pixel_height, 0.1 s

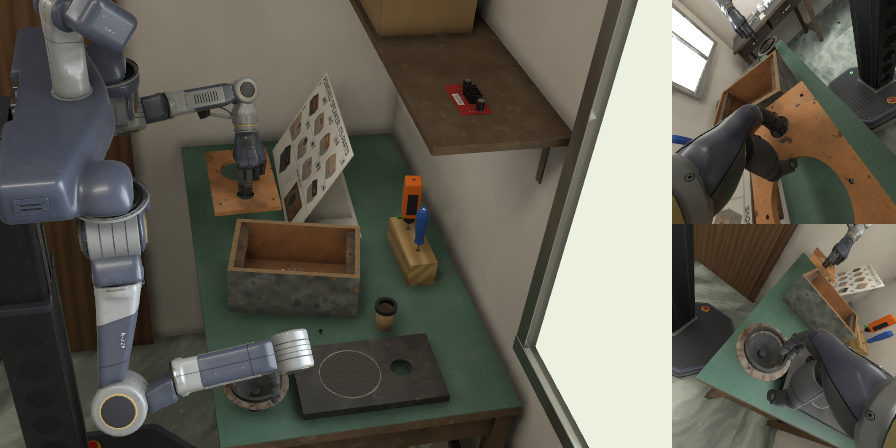R -51 1293 1115, 0 100 0, -22 0 98, 59, tips 15 9 125, 24 84 126, 6 84 126, -10 40 66, -21 39 60. L -160 1283 1753, 1 100 -1, -21 1 98, 36, tips 15 -22 124, 23 -72 125, 7 -74 125, -10 -43 56, -22 -41 51. Base. Camera 1415, 4 62 78, 100 -6 0

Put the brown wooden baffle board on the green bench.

R271381122500500500499t500500500i500500500m500500500r500500500l500500499 L243201078501500501485t503465488i499517495m499517494r500500500l501501501 B500500500
